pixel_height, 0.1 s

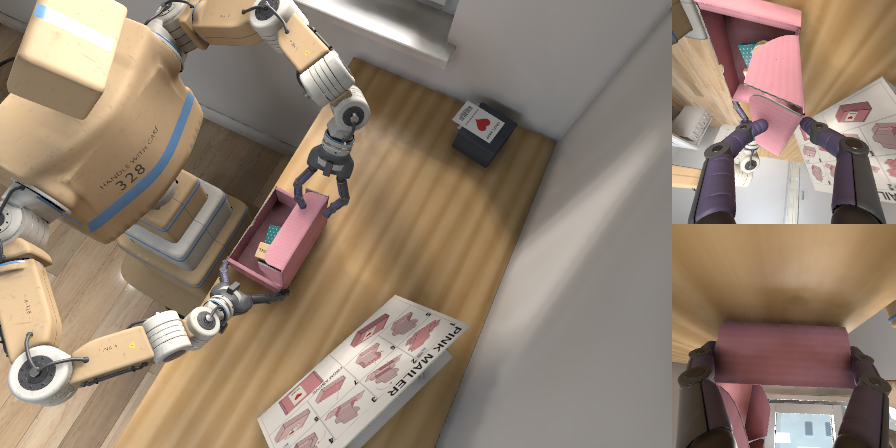R -181 1119 294, 35 69 63, -87 0 48, 126, tips 0 -81 142, 0 79 142. L -37 948 399, -28 82 -50, 94 14 -30, 37, tips 0 27 146, 0 -26 146. Base. Camera 1152, 1 93 36, 100 -1 0

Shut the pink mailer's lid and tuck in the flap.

R255275033500500500500t500512505i500483505 L306204194498506496499t500501500i500501501 B500500500
